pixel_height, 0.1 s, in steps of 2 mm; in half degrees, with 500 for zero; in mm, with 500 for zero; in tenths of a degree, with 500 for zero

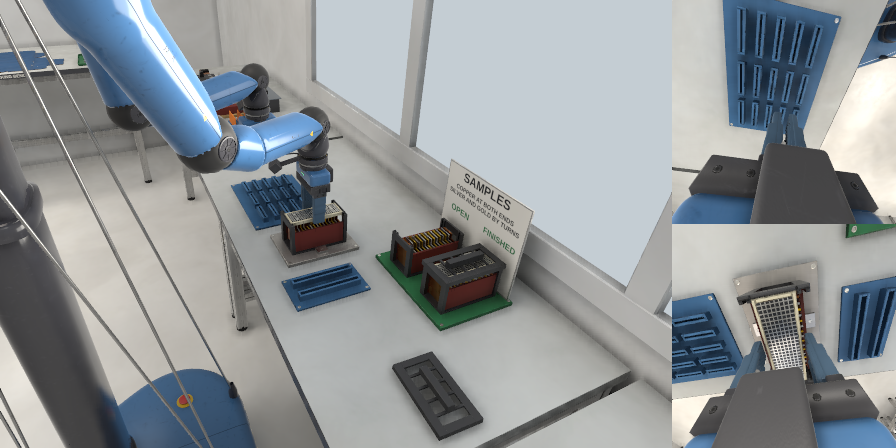R -45 580 955, 0 100 0, 42 0 -91, 58. L -202 546 1179, 0 100 0, -91 0 -42, 9. Base. Camera 1478, 1 54 84, 100 -2 0

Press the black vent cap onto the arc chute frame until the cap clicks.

R313204458500499500500 L260158466500500500501 B500500500
